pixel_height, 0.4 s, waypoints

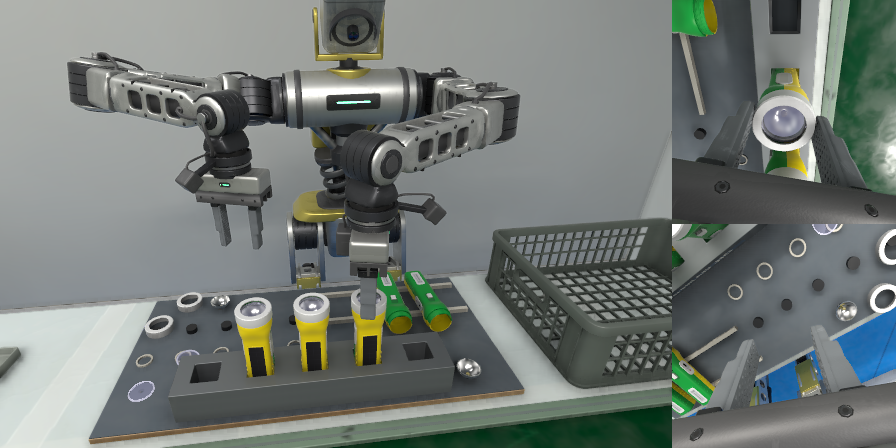R -166 302 566, 0 100 0, -97 0 23, 47. L 42 339 450, 0 100 0, -12 0 -99, 51. Base. Camera 520, -1 44 90, 100 2 0

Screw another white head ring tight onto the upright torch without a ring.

R240238218500500500500 L368296181500590500499 B499500500
